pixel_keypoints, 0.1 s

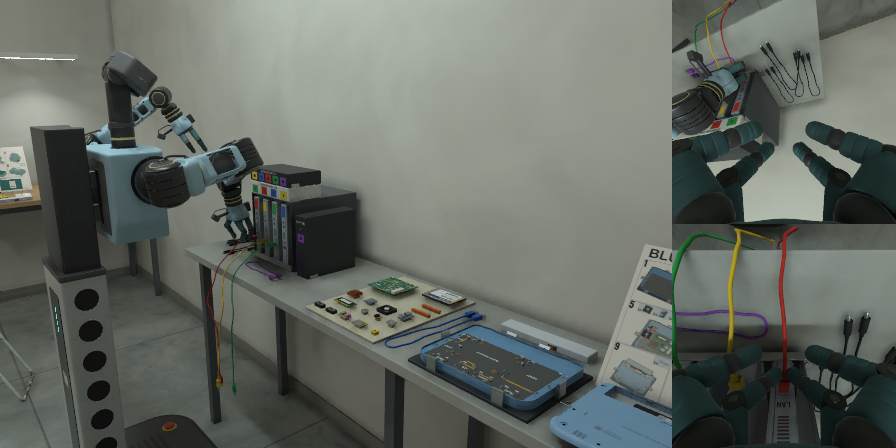R -322 54 1824, 18 91 37, -63 -18 76, 37, tips 19 -27 111, 19 26 111, -19 9 129, -19 -8 129. L -489 -263 1875, 51 78 36, -32 -22 92, 37, tips 19 26 111, 19 -26 111, -19 -19 131, -19 18 131. Base. Camera 1324, -1 -97 -24

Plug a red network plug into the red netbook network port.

R403474505415523507408519503t500500500i500500500m500481490r500518490 L344347501364388498364390503t500500500i500500500m500500500r500500500
